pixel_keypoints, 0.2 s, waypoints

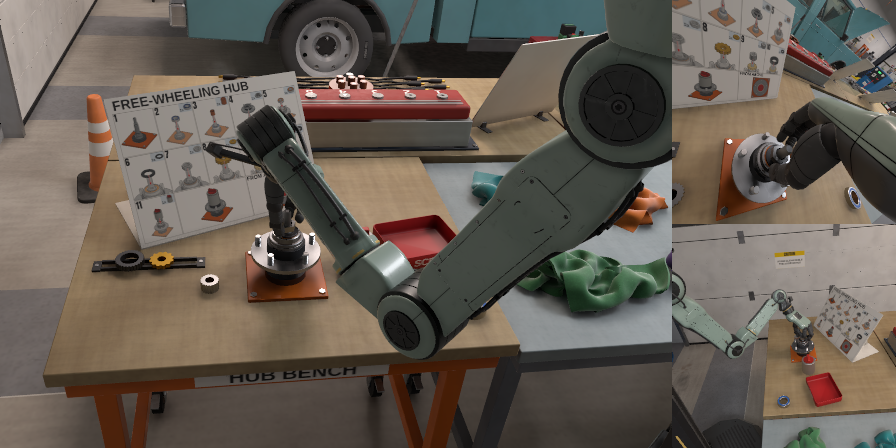R -89 -7 1149, -8 82 56, 40 -49 77, 39, tips 20 27 148, 31 85 150, 9 85 150, -14 48 79. Camera 774, 7 -83 -56

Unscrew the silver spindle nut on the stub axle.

R451408500442503504458485495t500505500i500495500m500493500r500500500
